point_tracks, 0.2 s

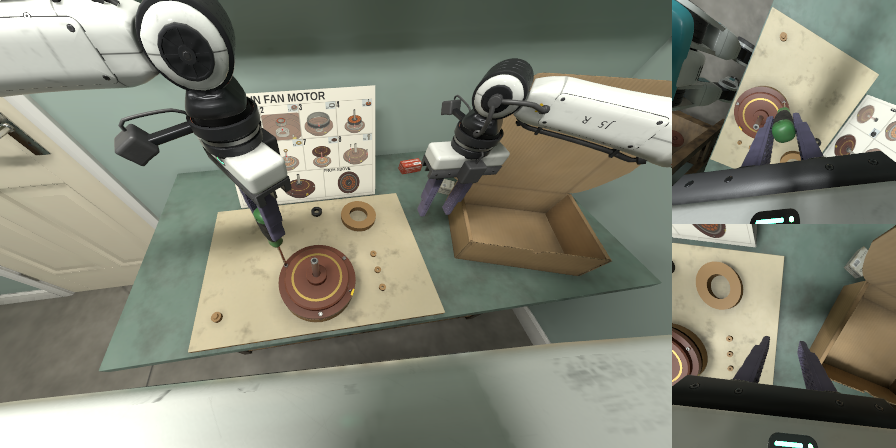R 231 -36 522, 0 58 81, 100 -8 6, 50. L -115 2 391, 0 59 81, -70 -58 42, 32. Base. Camera 531, 0 -59 -81
0: (457.0, 167.1, 0.424)
1: (419.6, 208.7, 0.520)
2: (448.7, 206.4, 0.524)
10: (246.8, 170.8, 0.294)
11: (260.4, 215.6, 0.402)
12: (277.7, 233.1, 0.380)
base: (0.000, 0.000, 0.000)

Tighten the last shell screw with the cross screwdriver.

0: (457.0, 167.1, 0.425)
1: (419.6, 208.7, 0.520)
2: (448.8, 206.4, 0.524)
10: (246.8, 170.5, 0.293)
11: (261.6, 217.2, 0.399)
12: (276.3, 230.9, 0.382)
